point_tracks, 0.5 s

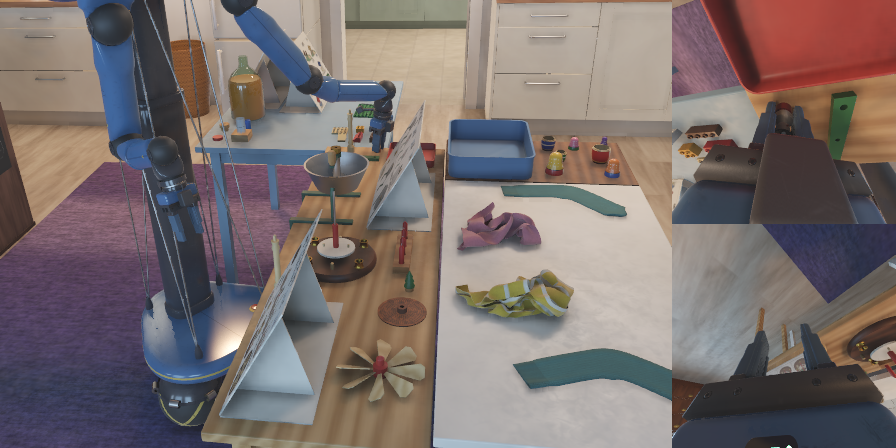R -381 23 1809, 25 93 27, 68 -37 63, 46. L 158 -288 2592, -9 84 54, -51 42 -75, 25. Base. Camera 999, -4 -88 -47
0: (174.6, 188.3, 1.777)
1: (178.7, 236.5, 1.788)
2: (199.3, 226.9, 1.830)
10: (381.0, 116.5, 2.528)
11: (374.3, 148.1, 2.575)
12: (379.9, 144.0, 2.609)
base: (0.000, 0.000, 0.000)

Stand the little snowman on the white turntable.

0: (174.6, 188.4, 1.777)
1: (178.7, 236.5, 1.788)
2: (199.3, 227.0, 1.830)
10: (380.2, 109.5, 2.490)
11: (375.0, 141.3, 2.543)
12: (380.2, 138.1, 2.568)
